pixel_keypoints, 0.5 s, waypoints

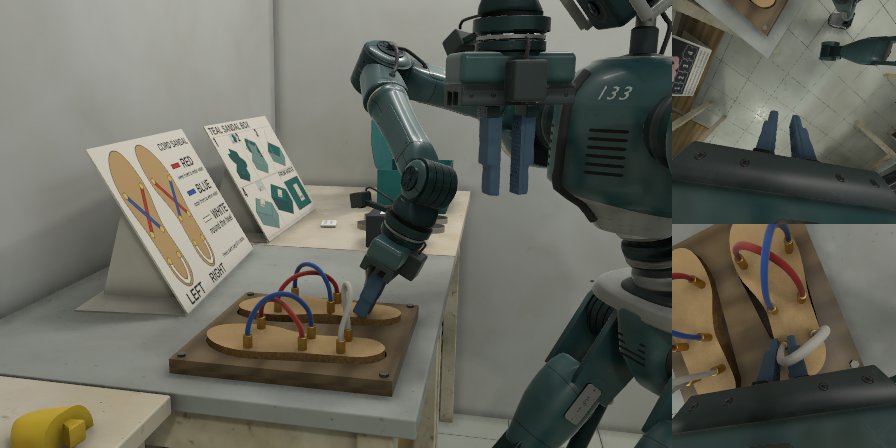R 43 120 988, -40 84 37, 39 -20 90, 11. L 163 -41 648, 1 98 20, 98 -5 18, 18. Base. Camera 375, 0 -98 -21

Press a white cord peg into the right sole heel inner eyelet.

R563518499523628492533613506 L671245499684434499647437499 B500500500
